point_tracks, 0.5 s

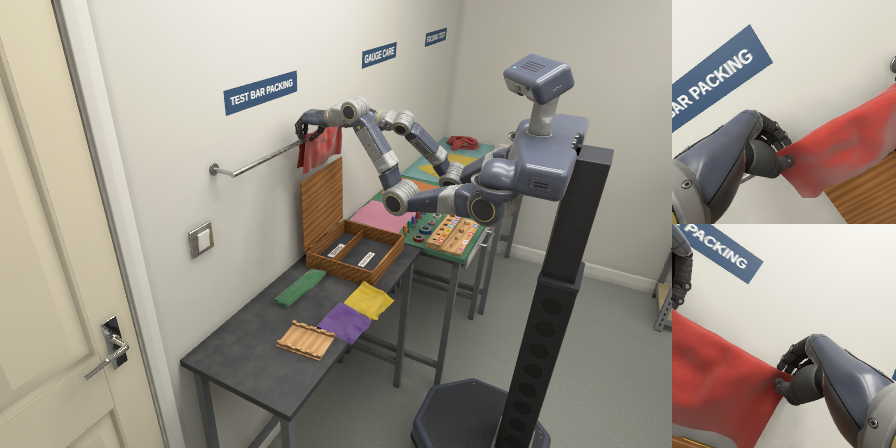R 17 -378 1728, -78 35 52, -48 -86 -14, 12, tips 15 37 123, 21 63 125, 4 65 125, -13 63 122, -28 61 109. L -91 -296 1567, -34 60 73, 76 63 -17, 13, tips 15 -36 125, 21 -64 126, 3 -65 127, -13 -63 122, -28 -56 110. Base. Camera 1831, 1 -88 -48
0: (366.0, 105.5, 1.665)
1: (341.8, 124.9, 1.730)
2: (337.6, 117.1, 1.726)
3: (0.015, 0.037, 0.123)
4: (0.021, 0.063, 0.125)
5: (0.004, 0.065, 0.125)
6: (-0.013, 0.063, 0.122)
7: (-0.028, 0.061, 0.109)
10: (319.2, 107.1, 1.480)
11: (311.7, 137.9, 1.564)
12: (304.4, 132.0, 1.569)
13: (0.015, -0.036, 0.125)
14: (0.021, -0.064, 0.126)
15: (0.003, -0.065, 0.127)
16: (-0.013, -0.063, 0.122)
17: (-0.028, -0.056, 0.110)
base: (0.000, 0.000, 0.000)

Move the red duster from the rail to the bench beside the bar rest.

0: (366.1, 105.8, 1.666)
1: (341.7, 124.8, 1.731)
2: (338.0, 118.0, 1.727)
3: (0.015, 0.038, 0.122)
4: (0.021, 0.061, 0.124)
5: (0.004, 0.062, 0.124)
6: (-0.013, 0.062, 0.121)
10: (319.5, 107.1, 1.479)
11: (310.9, 137.0, 1.564)
12: (306.3, 133.3, 1.568)
13: (0.015, -0.047, 0.122)
14: (0.020, -0.054, 0.124)
15: (0.004, -0.057, 0.124)
16: (-0.013, -0.061, 0.121)
